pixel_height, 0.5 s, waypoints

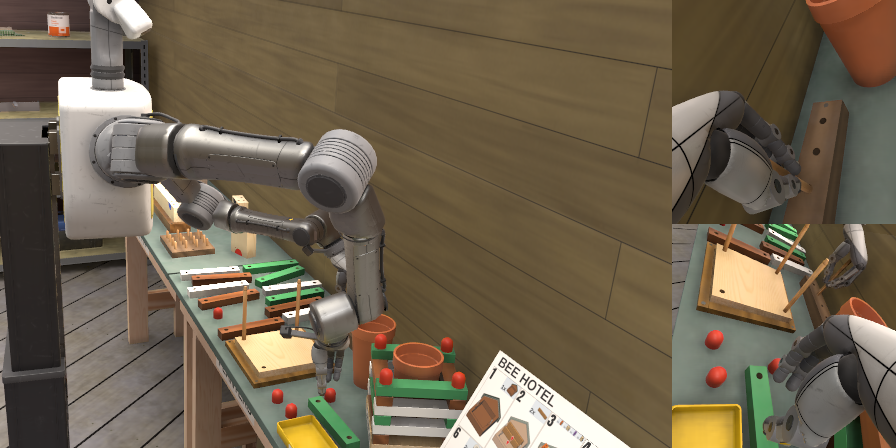R 26 812 1342, 0 100 0, 8 0 100, 35, tips 14 25 134, 25 76 135, 6 76 135, -11 77 131. L 96 836 1756, 0 100 0, -91 0 42, 0, tips 17 -40 134, 24 -55 135, 6 -59 136, -11 -52 132. Camera 926, 2 33 94, 100 -7 0

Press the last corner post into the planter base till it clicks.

R321381113500499500499t500500499i500500500m500500500r500500500 L348290140500500500499t500494498i500502499m500504499r500500500
